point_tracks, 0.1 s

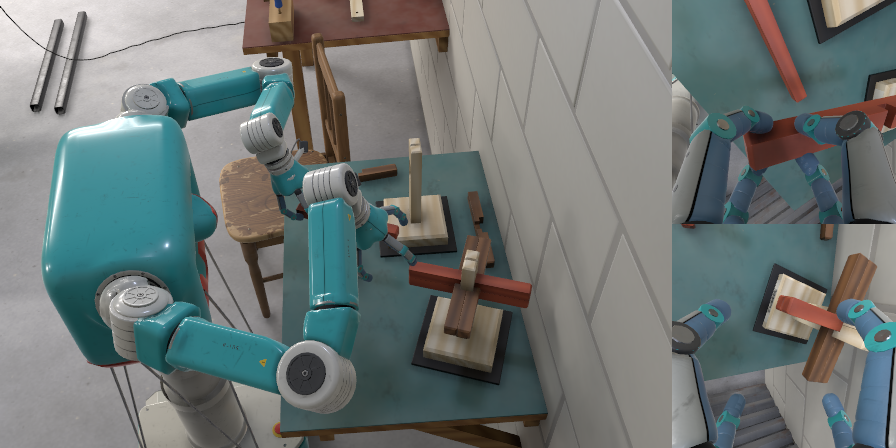R 88 44 1230, 45 46 76, 71 33 -62, 105, tips 0 -59 123, 59 0 124, 0 59 123, -59 0 123. L -58 -31 1491, 42 70 58, 85 -52 2, 30, tips 0 21 122, 21 0 122, 0 -23 122, -23 0 122. Base. Camera 1252, -8 -67 -74
0: (355.6, 215.8, 1.138)
1: (358.6, 235.7, 1.269)
2: (411.5, 260.0, 1.191)
3: (0.000, -0.059, 0.123)
4: (0.059, 0.000, 0.124)
5: (0.000, 0.059, 0.123)
6: (-0.059, 0.000, 0.123)
10: (282.7, 167.6, 1.421)
11: (318.0, 202.9, 1.491)
12: (298.4, 214.9, 1.490)
13: (0.000, 0.021, 0.122)
14: (0.021, 0.000, 0.122)
15: (0.000, -0.023, 0.122)
16: (-0.023, 0.000, 0.122)
base: (0.000, 0.000, 0.000)

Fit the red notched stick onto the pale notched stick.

0: (355.5, 215.7, 1.138)
1: (358.5, 235.6, 1.269)
2: (411.6, 259.9, 1.191)
4: (0.059, 0.000, 0.123)
10: (277.0, 149.9, 1.437)
11: (309.9, 183.3, 1.515)
12: (298.1, 193.7, 1.509)
13: (0.000, -0.006, 0.104)
14: (-0.017, 0.000, 0.093)
15: (0.000, 0.016, 0.092)
16: (0.016, 0.000, 0.093)
